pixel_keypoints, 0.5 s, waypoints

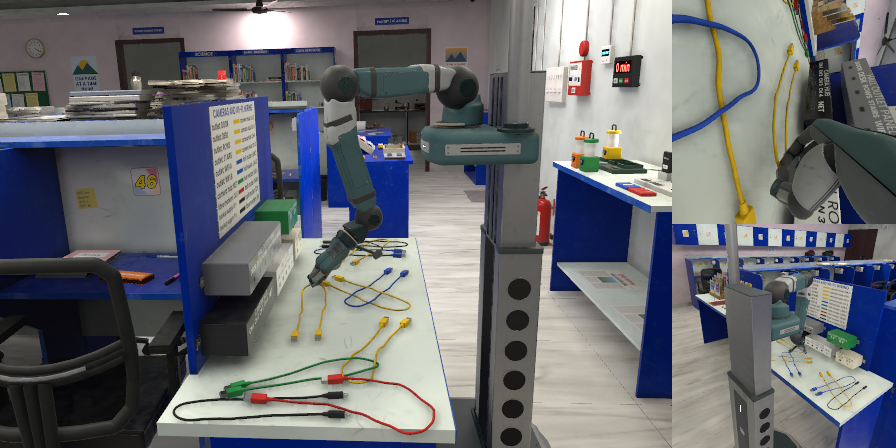R -59 165 1503, -47 72 50, -53 22 -82, 0, tips 18 38 105, 19 52 107, 7 45 64. Base. Camera 546, -3 -97 -24

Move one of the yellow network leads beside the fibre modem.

R485528548472569552467572554t500502500i500498499m500500503 B500500500
